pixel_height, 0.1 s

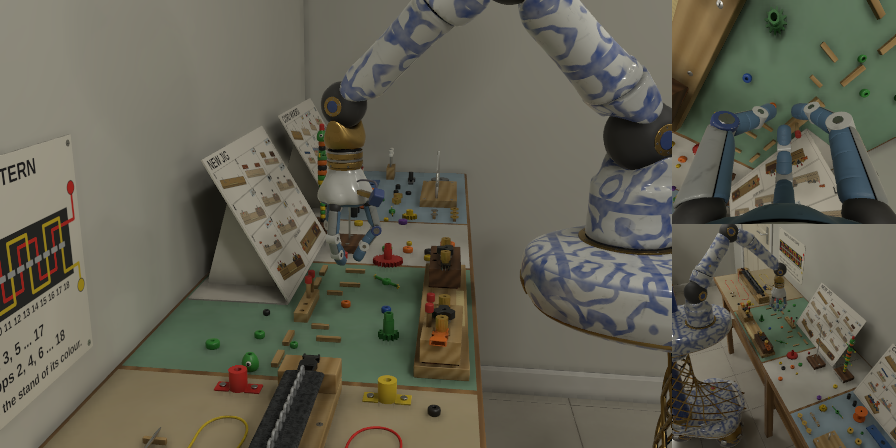R 16 385 1170, 1 100 0, -100 1 -5, 21, tips 0 -19 146, 16 9 147, -16 10 146. Base. Camera 503, 0 27 96, 100 1 0

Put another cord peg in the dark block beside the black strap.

R323248115501491502499t500501500i500500500m500500500 B500500500
